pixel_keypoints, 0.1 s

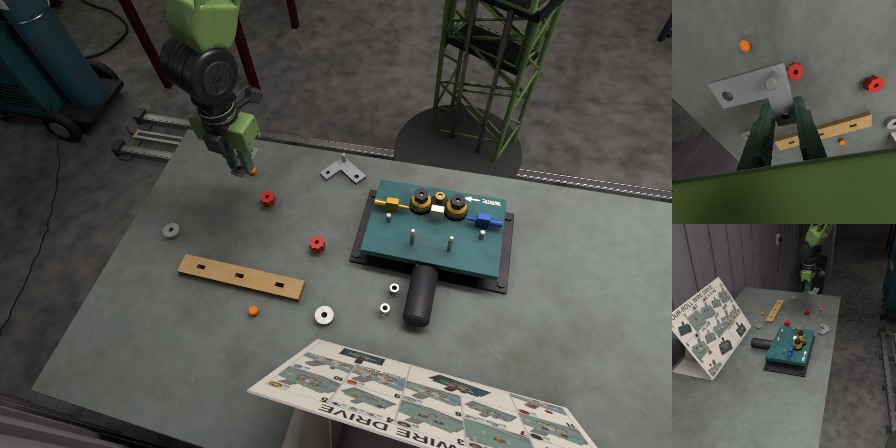R -185 -111 893, 10 53 84, 91 29 -29, 25. Base. Camera 1648, -10 -53 -84

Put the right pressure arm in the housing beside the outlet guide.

R388350499399412497413418501 B496508503
